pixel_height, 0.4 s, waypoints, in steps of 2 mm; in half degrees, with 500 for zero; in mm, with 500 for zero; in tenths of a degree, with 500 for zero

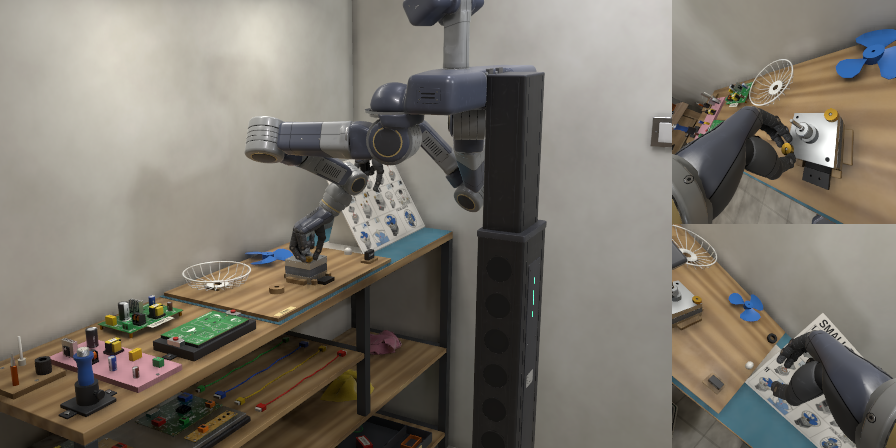R 88 434 2172, 0 100 0, -94 0 35, 29, tips 15 25 124, 24 69 125, 6 69 125, -10 41 66, -21 39 59. L -81 565 1904, 1 100 1, 99 -1 10, 17, tips 16 -31 124, 24 -63 124, 6 -63 125, -10 -40 60, -22 -40 54. Base. Camera 1476, 0 24 97, 100 2 0

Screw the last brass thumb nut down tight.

R367186521500500500501t500501500i500500501m500500500r500500500l499500500 L308255455499424500501t499502501i500502501m501502501r500500506l500501506 B500500500
